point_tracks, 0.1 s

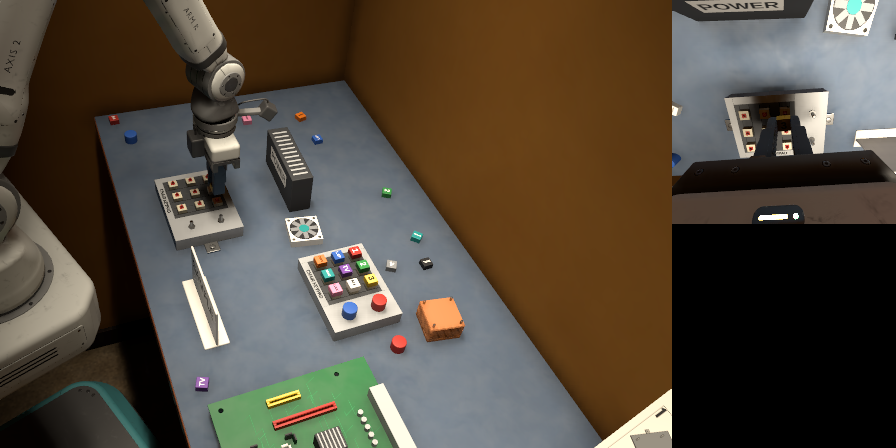R -210 -72 1167, -12 70 70, 42 68 -60, 17. Camera 880, 12 -69 -71
0: (214.9, 126.7, 1.082)
1: (212.0, 174.9, 1.178)
2: (218.5, 188.5, 1.156)

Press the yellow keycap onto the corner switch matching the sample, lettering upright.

0: (216.2, 132.3, 1.089)
1: (214.7, 182.7, 1.180)
2: (218.0, 190.3, 1.167)
